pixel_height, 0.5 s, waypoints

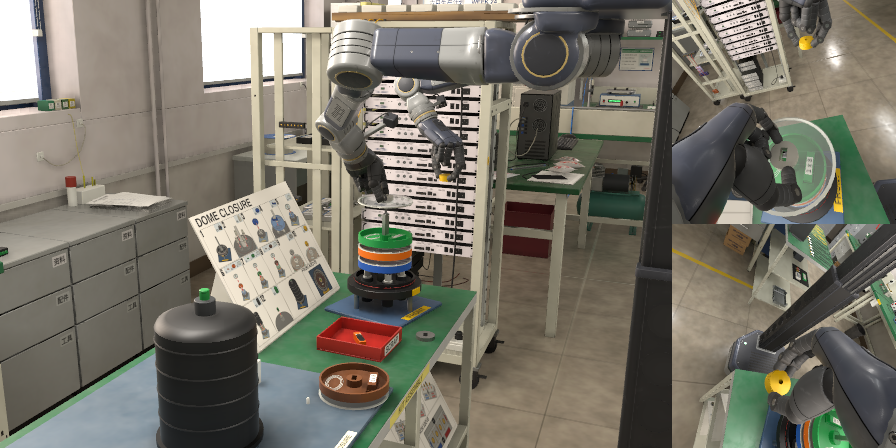R 274 324 1762, 0 100 0, 71 0 -70, 24, tips 15 25 124, 24 63 125, 6 64 125, -10 43 56, -22 42 51. L 112 349 1570, 37 93 -7, -18 0 -98, 19, tips 17 -23 106, 17 -69 108, 6 -44 66, -10 -41 59, -21 -40 53. Base. Camera 611, 0 25 97, 100 0 0

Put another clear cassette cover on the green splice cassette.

R446173287500500500485t502517496i498489496m500494498r500500500l500500500 L386203251500504500496t500498499i501504499m500500500r499499500l501501500 B500500500
